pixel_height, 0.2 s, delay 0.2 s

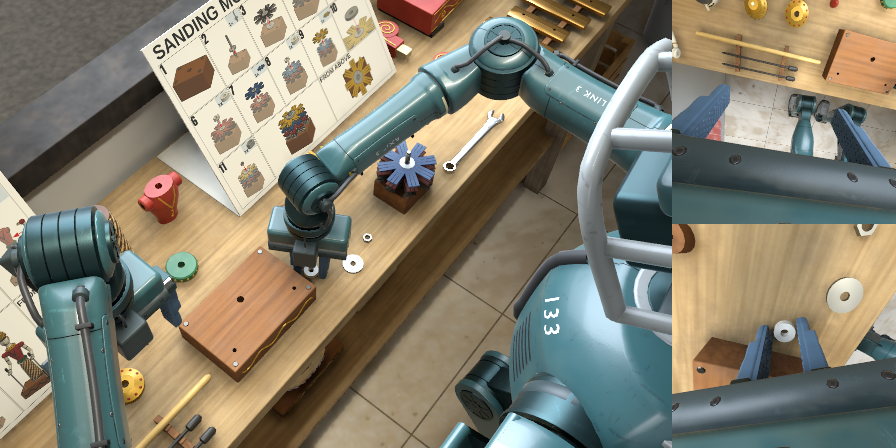R -23 940 550, 0 100 0, 99 0 -16, 28. L -203 698 302, 0 100 0, 63 0 78, 110. Base. Camera 952, 1 83 56, 100 -2 0

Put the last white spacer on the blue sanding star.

R310266014500500500487 B500500500
